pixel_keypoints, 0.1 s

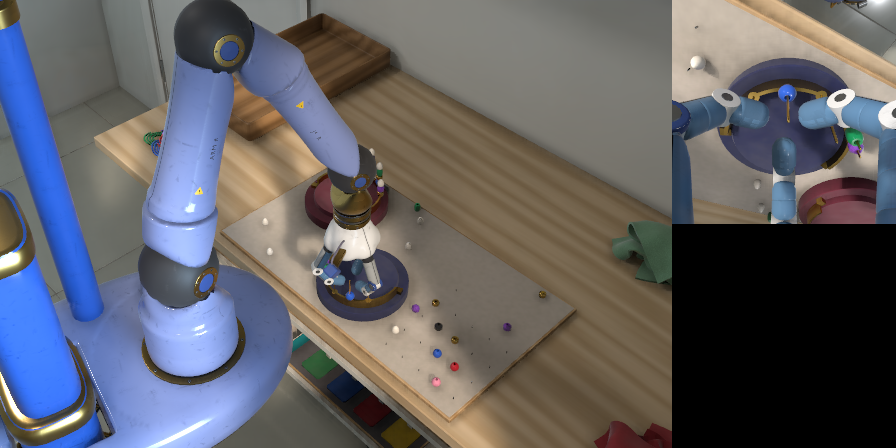R 28 98 1437, 2 72 69, -62 -53 57, 24, tips 0 -20 133, 17 10 133, -17 10 132. Base. Camera 1141, -1 -73 -68

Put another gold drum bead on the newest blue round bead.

R527497493534587491519560495t500500500i500500500m500500500
